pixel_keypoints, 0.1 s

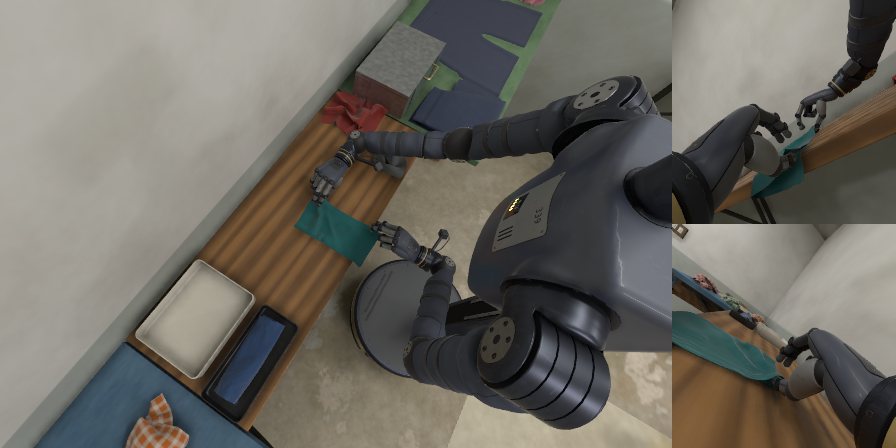R -48 -74 939, -47 79 40, -36 24 -90, 23, tips 15 28 124, 24 66 125, 7 66 125, -10 41 65, -21 39 60. L 124 23 919, -82 -20 53, 37 53 77, 24, tips 15 -28 124, 24 -66 125, 7 -66 125, -10 -40 66, -22 -40 58. Base. Camera 876, 7 -38 -92

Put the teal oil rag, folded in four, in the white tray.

R504409503489457507483461498t500496500i500502500m500502500r500500501l500500500 L582527497546519501542506494t500503500i500497500m500497500r500500499l500500500
